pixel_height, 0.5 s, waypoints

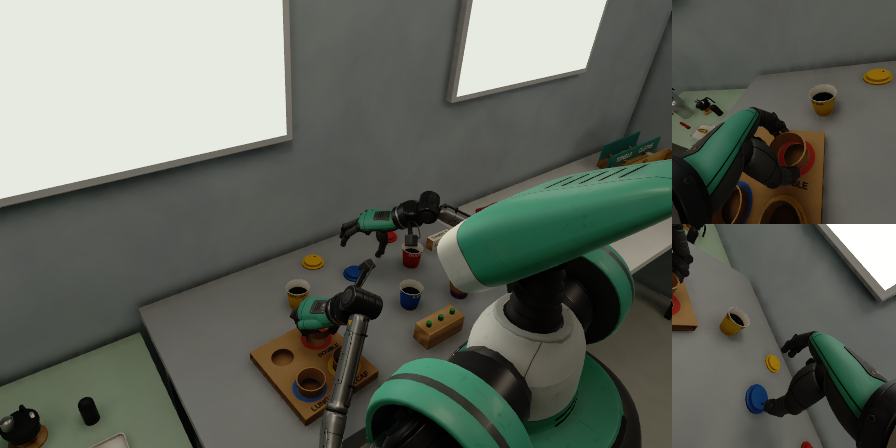R 86 709 996, -23 94 24, -94 -28 19, 80, tips 15 -1 124, 24 94 125, 6 94 125, -10 40 66, -21 39 59. L -21 776 777, 4 94 33, 94 7 -32, 51, tips 14 -11 124, 23 -78 125, 6 -77 125, -10 -42 58, -22 -41 52. Base. Camera 852, 1 54 84, 100 -3 0

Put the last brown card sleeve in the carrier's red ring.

R360246143500500500501t500500500i500500500m500500500l500500500 L315329053500500500485t502494500i500504500m500502499r500500500l501500500 B500500500
